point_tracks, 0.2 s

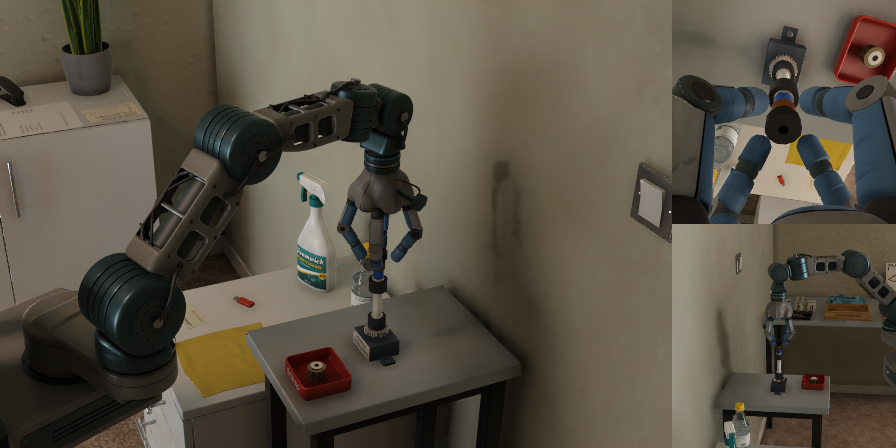R 74 47 1652, -1 88 47, -99 -8 13, 40, tips 0 -29 157, 30 0 158, 0 29 158, -29 0 157. Base. Camera 1028, 1 -88 -47
0: (380.1, 187.6, 1.595)
1: (395.2, 251.7, 1.648)
2: (360.6, 248.8, 1.656)
3: (0.000, -0.029, 0.157)
4: (0.030, 0.000, 0.158)
5: (0.000, 0.029, 0.158)
6: (-0.029, 0.000, 0.157)
base: (0.000, 0.000, 0.000)

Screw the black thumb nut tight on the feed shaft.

0: (379.8, 187.8, 1.595)
1: (393.9, 248.0, 1.660)
2: (361.1, 252.9, 1.644)
3: (0.000, -0.030, 0.157)
6: (-0.030, 0.000, 0.157)
